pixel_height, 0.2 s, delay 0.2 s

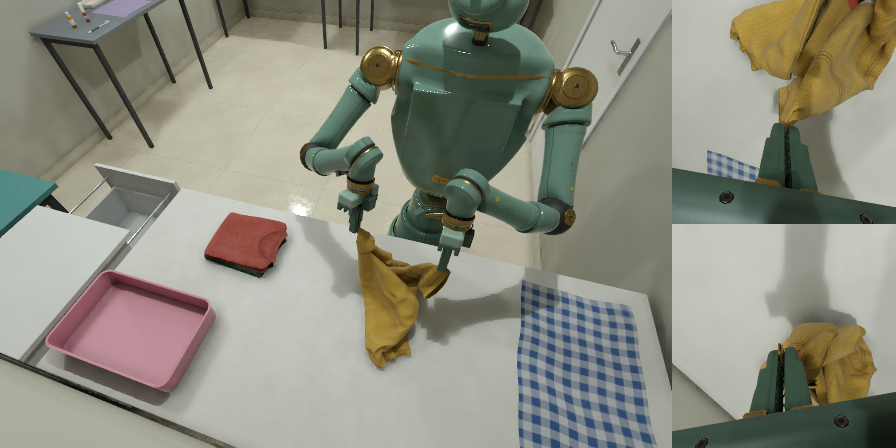R 27 737 578, -10 96 -27, 65 27 71, 4. L 240 742 456, -11 94 -33, 38 34 86, 2. Base. Camera 964, -3 78 63, 100 3 0

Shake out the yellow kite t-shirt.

R352214294484481512497 L466253291483491508498 B500500500
